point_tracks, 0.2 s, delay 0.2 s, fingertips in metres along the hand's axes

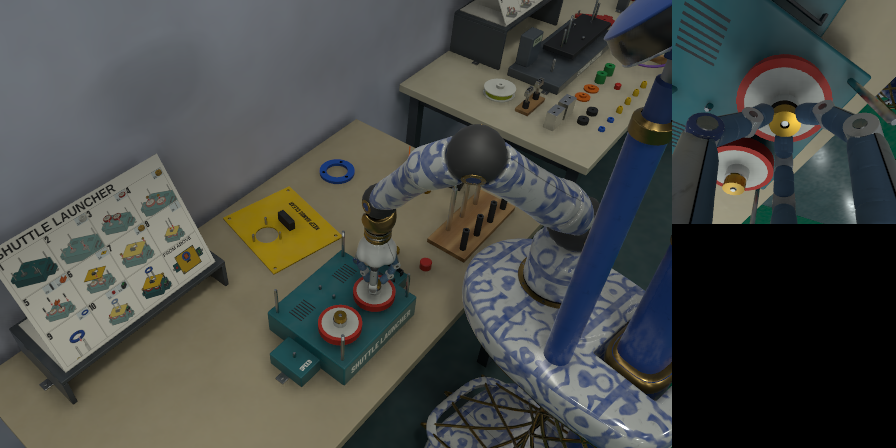R 90 133 1506, 0 72 69, 78 44 -45, 22, tips 0 -19 146, 17 10 146, -16 9 147. Base. Camera 2022, 0 -71 -70
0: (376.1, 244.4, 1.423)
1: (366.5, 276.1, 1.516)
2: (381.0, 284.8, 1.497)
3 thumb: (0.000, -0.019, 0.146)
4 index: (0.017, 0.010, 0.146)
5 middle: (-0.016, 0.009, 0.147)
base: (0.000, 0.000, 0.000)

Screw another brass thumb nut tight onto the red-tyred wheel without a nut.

0: (376.0, 244.7, 1.424)
1: (365.8, 277.2, 1.515)
2: (381.5, 284.1, 1.500)
3 thumb: (0.000, -0.020, 0.146)
5 middle: (-0.017, 0.009, 0.147)
